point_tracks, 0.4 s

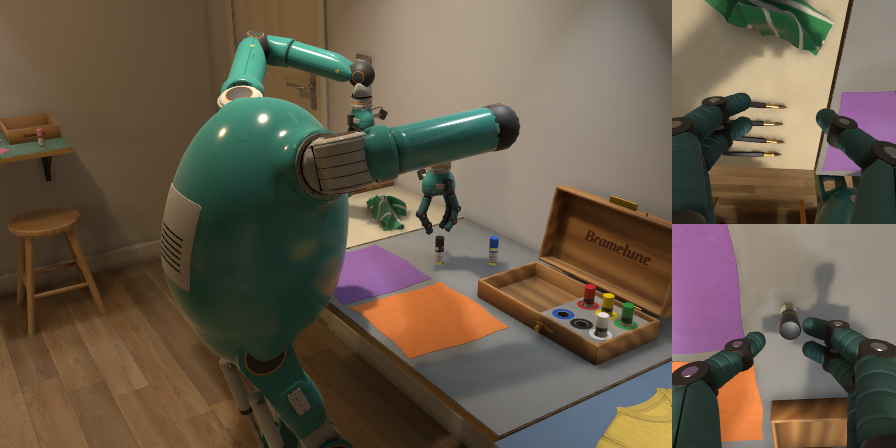R 253 5 1818, 3 92 38, 86 -22 46, 31, tips 0 -25 146, 12 24 147, -12 24 147. L 73 -180 2022, 2 92 38, 51 32 -80, 56, tips 0 37 145, 12 -36 146, -12 -36 146. Base. Camera 796, -2 -93 -37
0: (437.5, 179.5, 1.773)
1: (428.2, 227.3, 1.807)
2: (444.6, 222.8, 1.830)
3: (0.000, -0.025, 0.146)
4: (0.012, 0.024, 0.147)
5: (-0.012, 0.024, 0.147)
10: (360.8, 115.9, 1.976)
11: (368.5, 161.7, 1.991)
12: (353.9, 155.0, 2.052)
13: (0.000, 0.037, 0.145)
14: (0.012, -0.036, 0.146)
15: (-0.012, -0.036, 0.146)
base: (0.000, 0.000, 0.000)

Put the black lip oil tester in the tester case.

0: (439.4, 189.6, 1.782)
1: (430.5, 236.7, 1.816)
2: (445.3, 232.7, 1.838)
3: (0.000, -0.021, 0.145)
4: (0.012, 0.021, 0.146)
5: (-0.012, 0.021, 0.146)
10: (360.7, 116.0, 1.976)
11: (368.4, 161.8, 1.992)
12: (353.9, 155.1, 2.052)
13: (0.000, 0.036, 0.145)
